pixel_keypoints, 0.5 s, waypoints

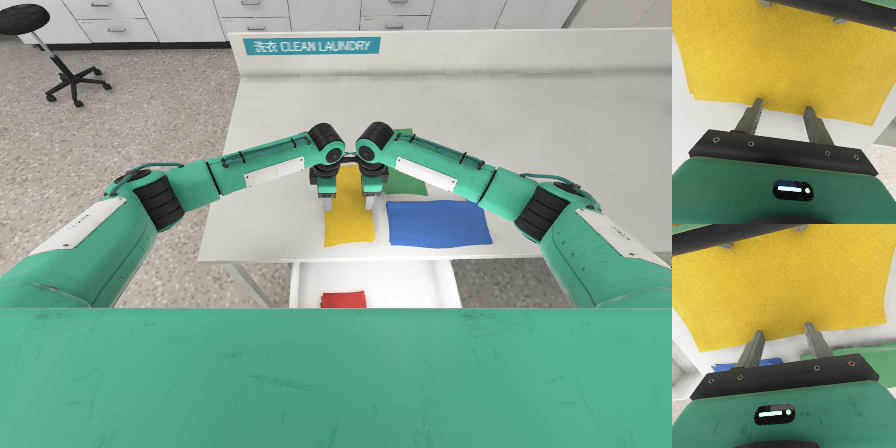R 91 -82 819, 1 50 87, -2 -87 50, 59. L -24 -79 818, 0 49 87, 2 87 -49, 61. Base. Head 0 60. Camera 1493, 0 -49 -87

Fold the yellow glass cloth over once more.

R534418505531475505529442504 L490419506491477506491443506 E500499
